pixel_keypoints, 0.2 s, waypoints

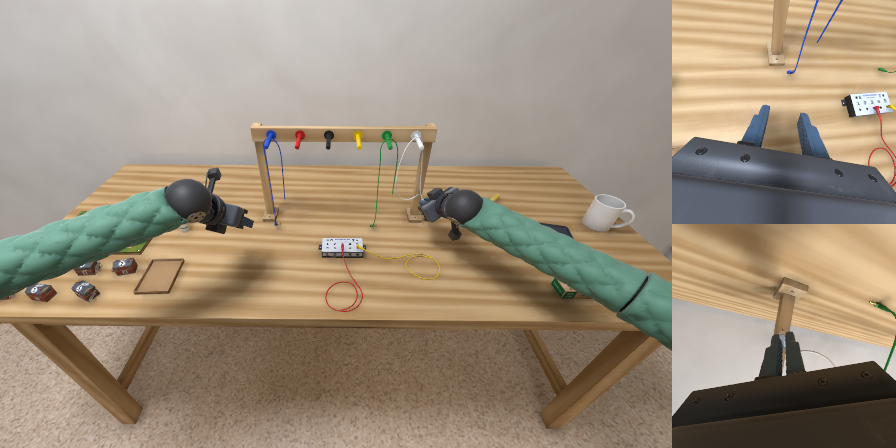R 276 -66 959, -17 -13 98, -85 52 -8, 7. L -251 -6 821, 21 19 96, 95 19 -25, 40. Camera 644, 0 -78 -62

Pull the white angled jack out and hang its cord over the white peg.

R608471500595459501579474499 L378479500415498500395492500
